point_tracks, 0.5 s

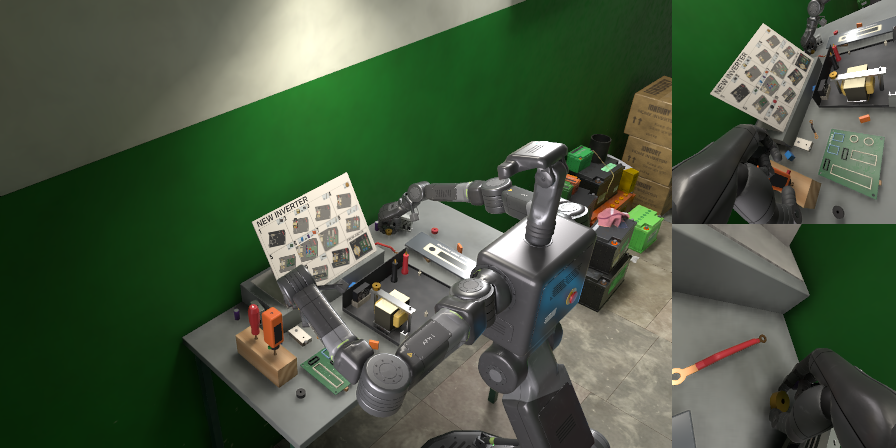R 195 27 2324, 3 68 73, -100 -4 8, 10, tips 15 28 124, 15 63 125, 6 44 70, -10 40 62, -21 39 56. L -76 234 1585, 1 82 57, 6 57 -82, 20, tips 17 -22 107, 17 -72 108, 6 -43 74, -10 -40 66, -21 -39 59. Base. Camera 1375, -1 -82 -57
0: (388.6, 207.6, 2.236)
1: (391.5, 230.3, 2.323)
2: (383.4, 230.0, 2.325)
3: (0.015, 0.028, 0.124)
4: (0.015, 0.063, 0.125)
5: (0.006, 0.044, 0.070)
6: (-0.010, 0.040, 0.062)
7: (-0.021, 0.039, 0.056)
10: (303.4, 278.9, 1.516)
11: (305.2, 320.7, 1.569)
12: (304.8, 309.7, 1.602)
13: (0.017, -0.022, 0.107)
14: (0.017, -0.072, 0.108)
15: (0.006, -0.043, 0.074)
16: (-0.010, -0.040, 0.066)
17: (-0.021, -0.039, 0.059)
base: (0.000, 0.000, 0.000)

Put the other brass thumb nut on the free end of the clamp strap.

0: (388.7, 204.8, 2.230)
1: (390.2, 227.7, 2.317)
2: (384.8, 227.4, 2.318)
3: (0.016, 0.043, 0.120)
4: (0.017, 0.050, 0.121)
5: (0.006, 0.044, 0.064)
6: (-0.010, 0.040, 0.058)
7: (-0.021, 0.040, 0.052)
10: (303.4, 278.9, 1.516)
11: (305.2, 320.8, 1.568)
12: (304.8, 309.6, 1.602)
14: (0.016, -0.072, 0.108)
15: (0.006, -0.044, 0.074)
16: (-0.010, -0.040, 0.065)
17: (-0.021, -0.039, 0.060)
